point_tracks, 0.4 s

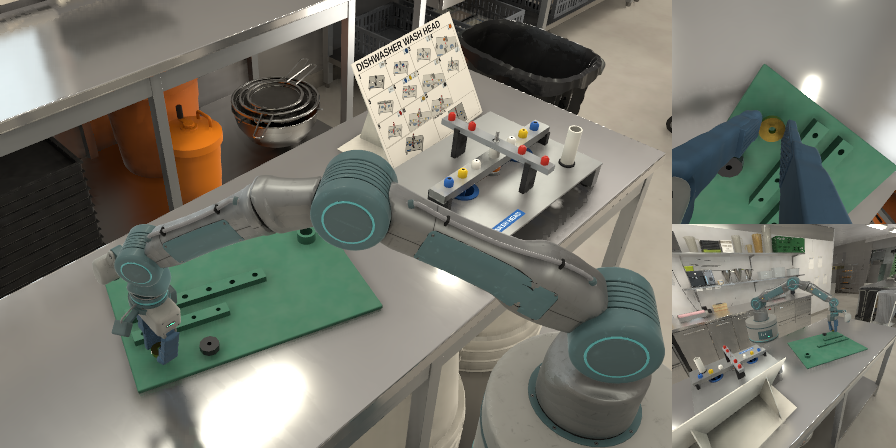R -334 219 1279, -12 68 72, -69 -58 43, 29. Base. Camera 1041, 1 -77 -64
0: (149.3, 302.6, 1.192)
1: (161.8, 350.2, 1.268)
2: (146.4, 333.0, 1.289)
base: (0.000, 0.000, 0.000)

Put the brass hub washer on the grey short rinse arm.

0: (195.0, 267.2, 1.216)
1: (204.3, 315.6, 1.292)
2: (189.4, 300.2, 1.312)
